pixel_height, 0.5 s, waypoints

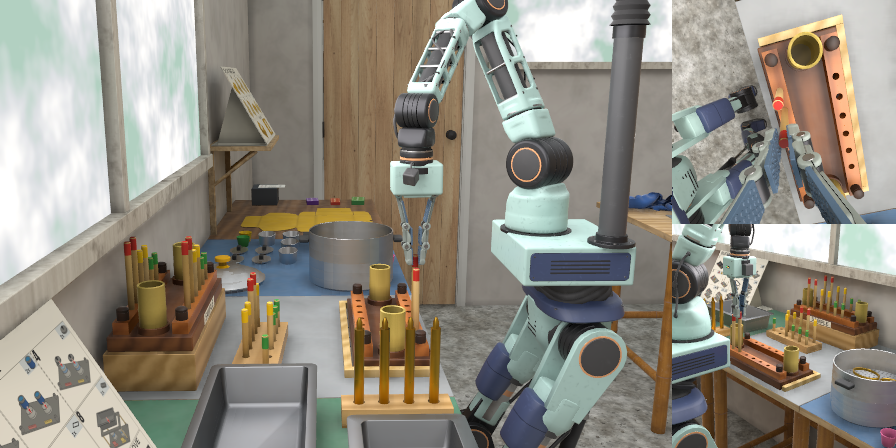R 156 342 1303, 1 100 0, -100 1 -3, 11. Base. Camera 541, 0 21 98, 100 0 0

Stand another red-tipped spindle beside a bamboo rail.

R414264176500500500489
